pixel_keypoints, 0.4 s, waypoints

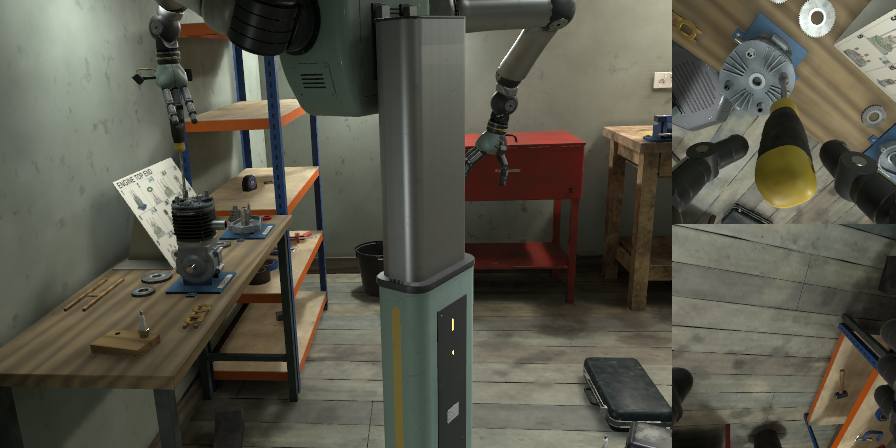R 438 -137 1870, -18 90 39, -97 -11 -21, 117, tips 0 -68 145, 23 67 147, 0 67 147, -23 67 147. L -413 -264 1612, 5 96 28, -44 -23 87, 44, tips 0 32 145, 23 -102 129, 0 -30 146, -23 -102 129. Base. Camera 596, -5 -96 -27

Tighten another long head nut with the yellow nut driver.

R655374500665435500622427499t500499500i500499500m500500500r500499500 L335276500338345498343348502t500495500i500500501m500504500r500500500 B500500500
